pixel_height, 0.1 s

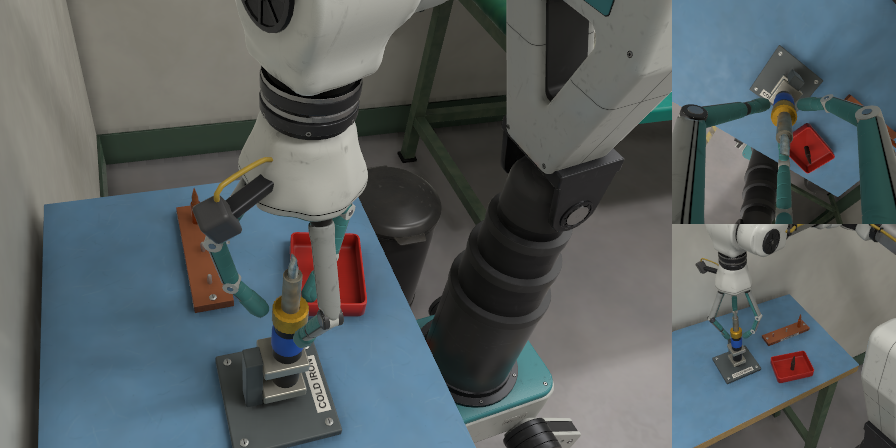R 4 420 307, 0 100 0, -41 0 91, 37, tips 0 -25 200, 21 12 199, -22 13 199. Camera 565, 7 71 70, 99 -10 0

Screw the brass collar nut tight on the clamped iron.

R291309146500502500491t500506500i496498500m504498500
